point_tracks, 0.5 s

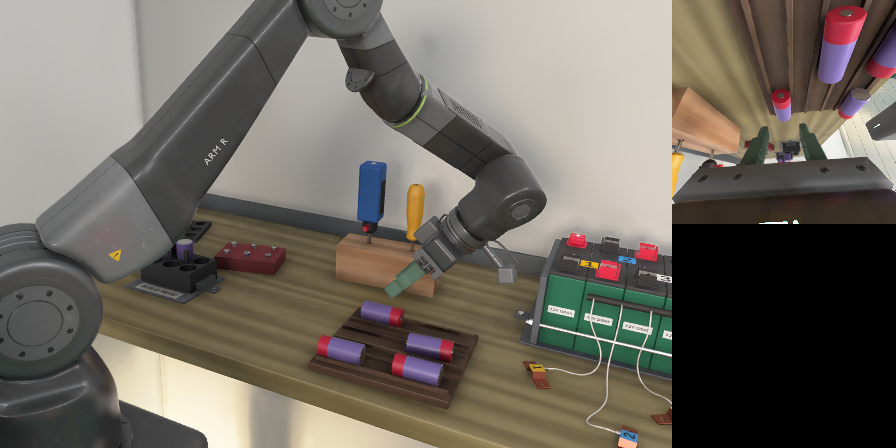R 100 91 926, -63 60 50, -41 29 -86, 43. Base. Camera 477, 4 -94 -33
0: (455.2, 236.3, 0.866)
1: (405.2, 274.2, 0.953)
2: (392.3, 289.1, 0.899)
base: (0.000, 0.000, 0.000)

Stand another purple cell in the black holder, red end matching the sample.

0: (456.8, 242.1, 0.867)
1: (406.9, 279.6, 0.954)
2: (394.1, 295.0, 0.900)
